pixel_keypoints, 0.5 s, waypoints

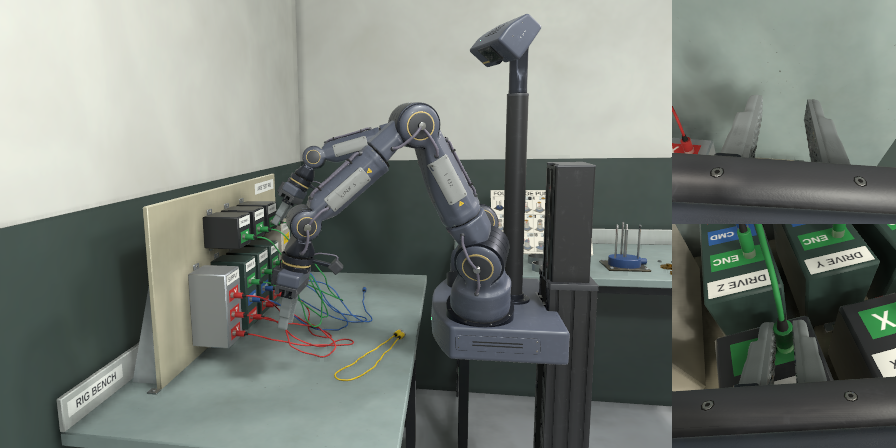R -180 -9 1721, -51 86 7, -20 -4 -98, 14. L -110 212 1240, -19 96 20, -19 17 -97, 34. Base. Camera 574, -2 -99 -16

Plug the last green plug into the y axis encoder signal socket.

R460444500441494496440494504 L459565500 B500500500
